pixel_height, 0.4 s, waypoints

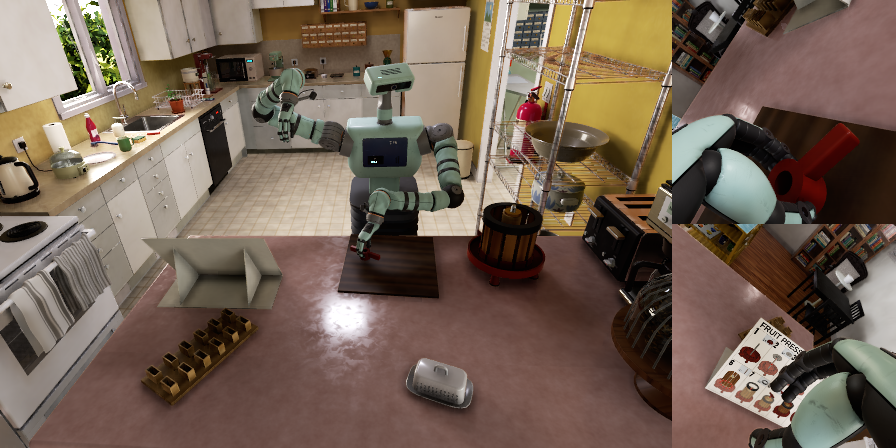R -190 422 1373, 0 100 0, -38 0 -93, 34, tips 13 16 104, 20 62 105, 5 63 105. L 64 827 1226, 0 100 0, 56 0 83, 30, tips 13 -19 104, 20 -61 105, 5 -62 105. Base. Camera 879, -3 50 87, 100 5 0

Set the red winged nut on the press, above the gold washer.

R288136457500500500501t500500500i500500500m501500500 L364246075500500500485t502477493i499513497m500513496 B501500500
